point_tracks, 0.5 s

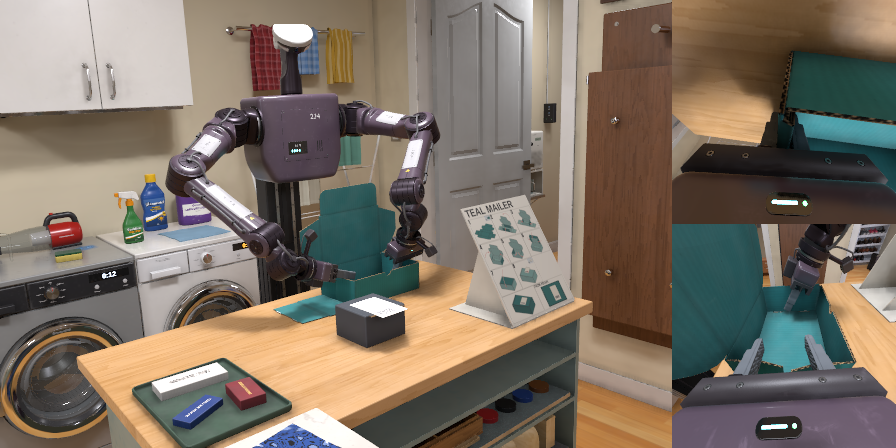R 18 135 1558, 72 16 68, 67 11 -74, 59. L 186 150 1692, -14 82 56, -80 24 -55, 14. Base. Camera 1366, -5 -98 -20
0: (308.6, 267.6, 1.477)
1: (331.9, 269.8, 1.587)
2: (351.4, 274.7, 1.529)
10: (405.8, 241.1, 1.625)
11: (393.3, 275.1, 1.683)
12: (401.7, 271.8, 1.702)
base: (0.000, 0.000, 0.000)

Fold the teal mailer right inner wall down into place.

0: (308.1, 269.1, 1.479)
1: (331.5, 271.5, 1.589)
2: (350.8, 276.4, 1.531)
10: (405.8, 246.3, 1.628)
11: (393.7, 279.2, 1.690)
12: (401.1, 276.1, 1.706)
base: (0.000, 0.000, 0.001)
